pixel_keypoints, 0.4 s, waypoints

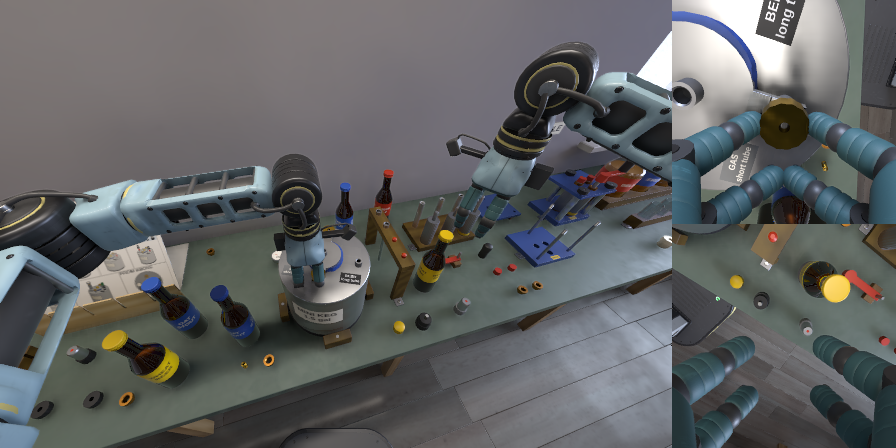R 253 -11 431, 0 70 71, 65 -54 53, 35, tips 18 -26 131, 19 26 131, -19 26 131, -19 -26 131. L -55 102 487, 0 70 71, 15 70 -70, 24, tips 19 20 130, 19 -20 131, -19 -7 126, -19 7 126. Base. Head 0 45. Camera 1369, 0 -70 -71

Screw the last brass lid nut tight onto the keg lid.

R671401500632500504641479497t500500500i500499499m500500500r500500500 L471504527470570538481556506t500490497i500518494m500502499r500498499 B500500500
